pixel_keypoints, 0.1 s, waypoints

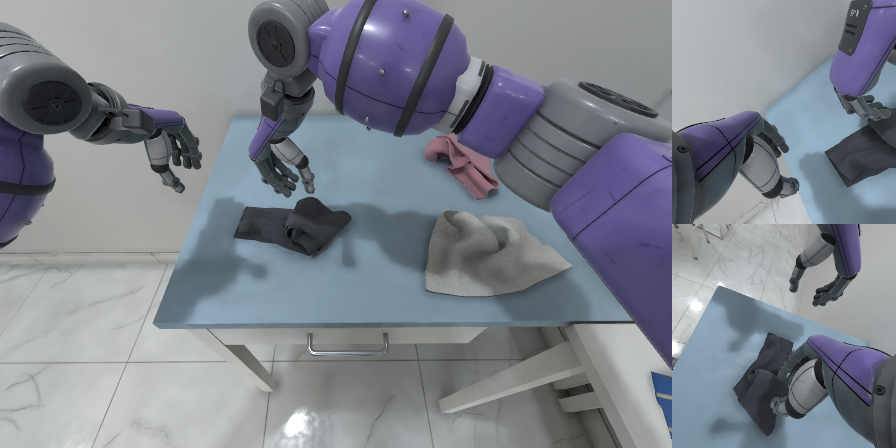R -64 -60 466, 39 66 64, -85 0 52, 28, tips 15 25 124, 21 69 125, 4 69 125, -13 69 121. L -245 -83 462, 0 62 78, -9 78 -62, 40, tips 15 -19 124, 21 -74 126, 4 -75 125, -13 -75 121. Base. Head 0 52. Camera 1264, 0 -62 -78

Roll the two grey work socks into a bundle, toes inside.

R443335467488441476463437484t500499500i500500500m500501500r500500500 L312318501342444499358404504t500500500i499500500m499499500r500500501 B500500500 E500500
